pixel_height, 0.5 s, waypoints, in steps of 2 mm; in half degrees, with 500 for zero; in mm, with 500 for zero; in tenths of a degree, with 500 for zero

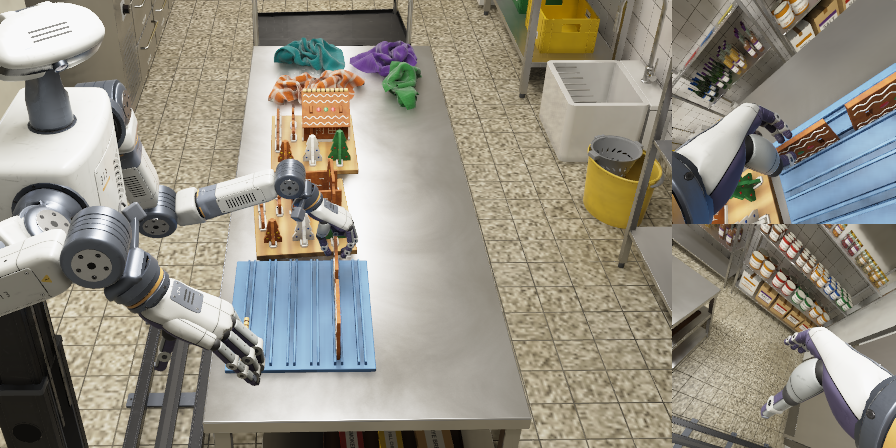R -154 760 746, 0 100 0, 100 0 1, 96, tips 15 -12 123, 21 106 124, 4 106 125, -13 107 122, -28 104 102. L 10 1220 1566, 0 100 0, -100 0 -2, 20, tips 15 -29 124, 24 -64 125, 6 -65 125, -10 -40 67, -21 -39 60. Base. Camera 2189, 0 59 81, 100 -1 0

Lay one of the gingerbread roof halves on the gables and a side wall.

L335250484500500500480t500490501i500509501m500511500r500500500l500500500 B500500500
